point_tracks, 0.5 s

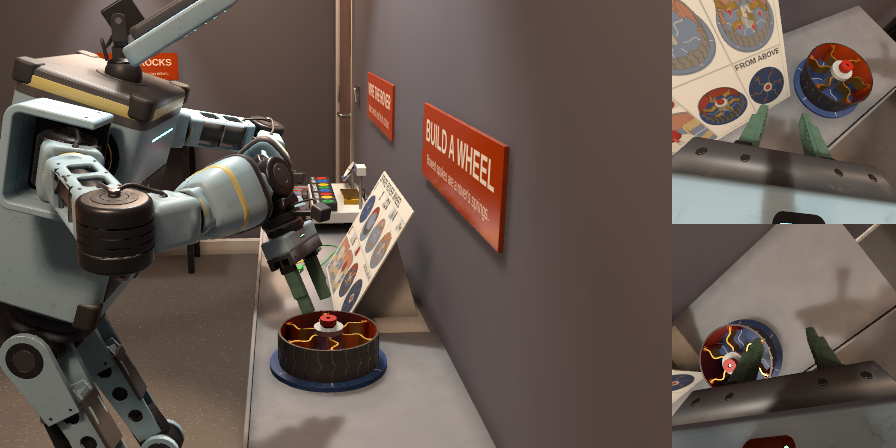R -35 123 1207, 38 92 10, -37 25 -89, 60. L -62 56 1576, 54 80 -26, -65 20 -73, 44. Camera 630, 0 -96 -27
0: (285.8, 231.0, 1.195)
1: (323.4, 289.7, 1.242)
2: (304.2, 306.1, 1.171)
10: (277.3, 204.9, 1.608)
11: (295.9, 252.4, 1.552)
12: (316.0, 245.8, 1.599)

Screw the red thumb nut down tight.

0: (285.1, 231.0, 1.192)
1: (323.1, 289.6, 1.239)
2: (304.4, 306.1, 1.168)
10: (277.4, 205.0, 1.608)
11: (296.0, 252.4, 1.552)
12: (316.1, 245.9, 1.599)
